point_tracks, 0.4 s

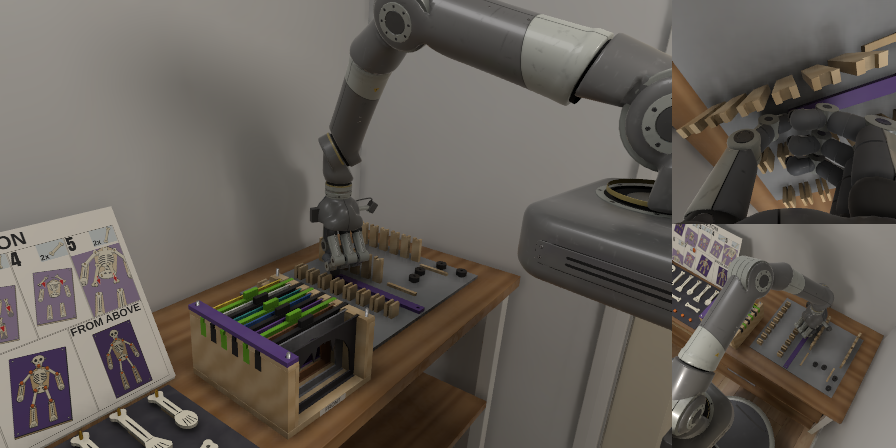R -2 101 1249, -4 94 35, 44 33 -84, 0, tips 0 0 176, 30 14 132, 0 15 132, -30 14 132. Base. Camera 559, 4 -94 -35
0: (336.2, 217.7, 1.207)
1: (332.3, 264.7, 1.257)
2: (336.1, 268.1, 1.241)
3: (0.000, 0.000, 0.176)
4: (0.030, 0.014, 0.132)
5: (0.000, 0.015, 0.132)
6: (-0.030, 0.014, 0.132)
base: (0.000, 0.000, 0.000)

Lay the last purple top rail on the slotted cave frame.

0: (352.3, 223.5, 1.176)
1: (347.6, 271.5, 1.226)
2: (351.8, 275.1, 1.209)
5: (0.000, 0.015, 0.133)
6: (-0.030, 0.015, 0.132)
